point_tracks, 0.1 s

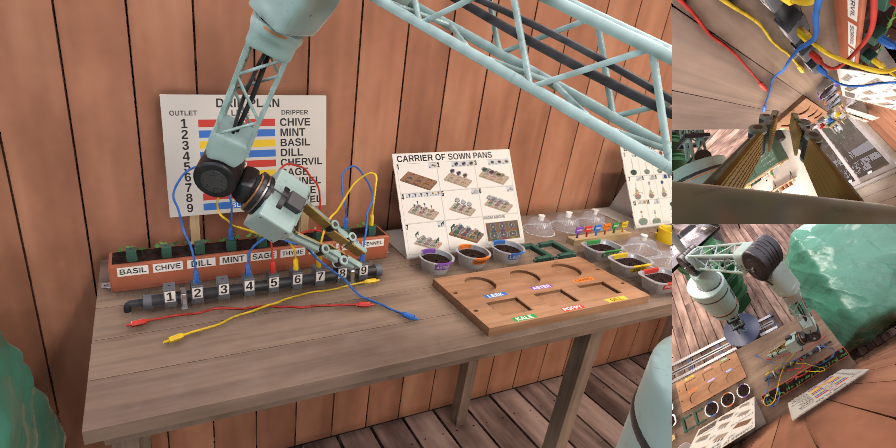R 35 68 1066, 77 52 36, 32 -81 49, 24. Base. Camera 602, 6 -92 -38
0: (307.8, 225.7, 1.022)
1: (347.9, 262.4, 1.055)
2: (354.0, 245.4, 1.077)
base: (0.000, 0.000, 0.000)

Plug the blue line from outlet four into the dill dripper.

0: (314.3, 226.6, 1.042)
1: (353.6, 265.8, 1.058)
2: (360.2, 250.5, 1.084)
